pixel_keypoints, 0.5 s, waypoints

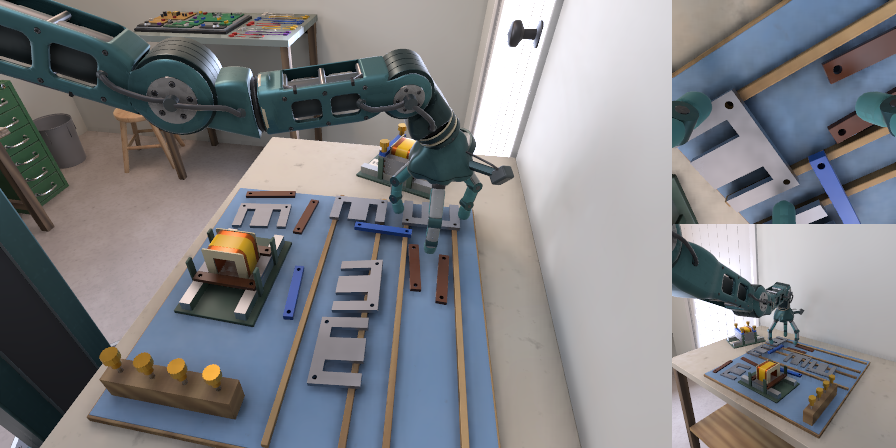R 155 -6 640, 3 78 62, -95 22 -23, 106, tips 0 -62 153, 53 31 153, -53 31 153. Base. Camera 455, -3 -77 -64

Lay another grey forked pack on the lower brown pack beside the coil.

R602402508620487503564509511t500513500i490494500m510494500
